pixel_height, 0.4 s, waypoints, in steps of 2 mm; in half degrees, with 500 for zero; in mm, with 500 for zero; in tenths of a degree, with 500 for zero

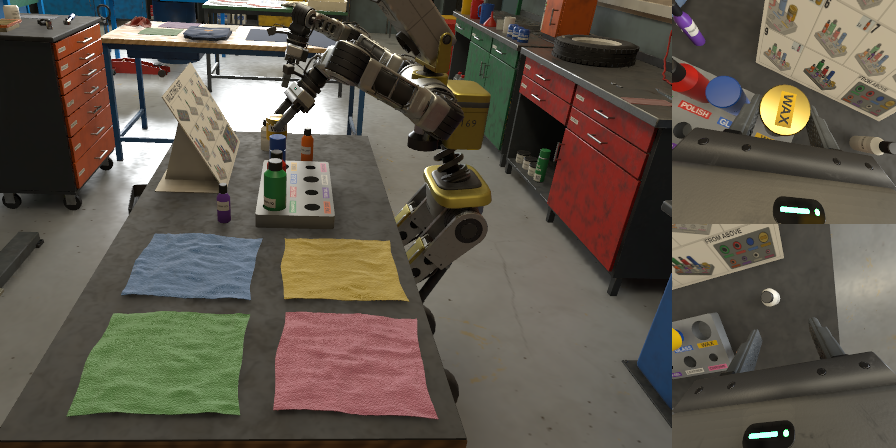R -139 430 1823, -26 97 -1, -6 0 100, 66. L -142 482 1543, -64 74 -19, -29 0 96, 59. Base. Camera 1474, 3 46 89, 100 -6 0

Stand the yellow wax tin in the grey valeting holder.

R285080522 L277141465500500500496 B500500500
